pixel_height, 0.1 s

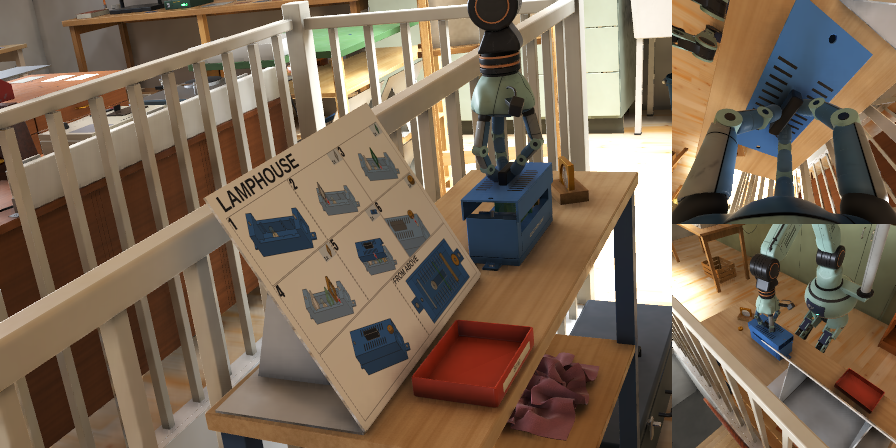R 216 399 1317, 1 100 0, -89 1 46, 24, tips 0 -12 143, 20 13 147, -21 13 147. Base. Camera 521, -4 33 94, 99 13 0

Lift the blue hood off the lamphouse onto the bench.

R497148153500500500485t500511494i497489496m505489496
